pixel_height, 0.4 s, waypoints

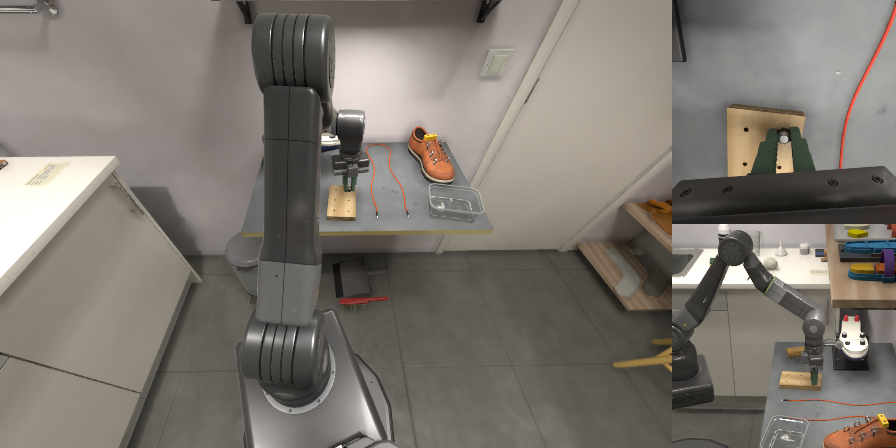R 45 576 670, 0 100 0, 99 0 16, 15. Camera 608, 0 75 66, 100 0 0

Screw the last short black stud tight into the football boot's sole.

R348186036500500500485
